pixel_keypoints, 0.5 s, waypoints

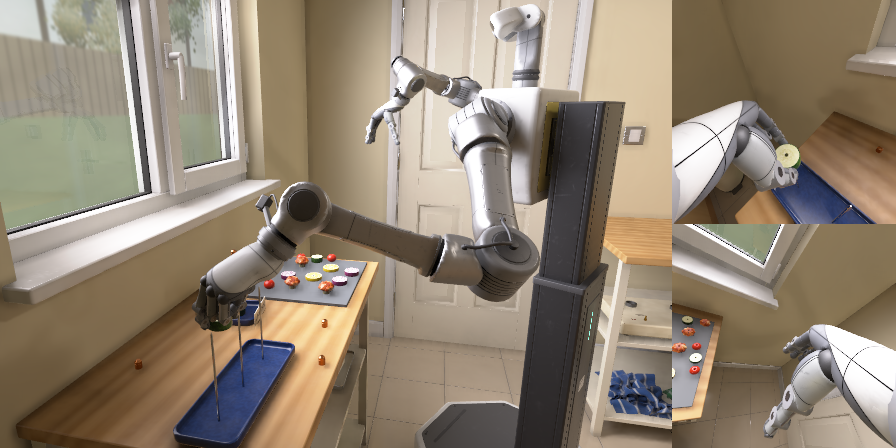R 165 -297 1541, 1 97 26, -73 -17 67, 104, tips 9 -10 133, 25 112 135, 7 113 135, -11 113 131. L -193 153 707, -32 81 50, 65 -20 73, 22, tips 14 -22 134, 17 -73 135, 7 -48 68, -11 -47 60. Base. Camera 536, -1 -97 -26

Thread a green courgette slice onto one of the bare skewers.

R545323500 L388567504381644496366653512t498489498i501511497m500500500r500501500 B500500500
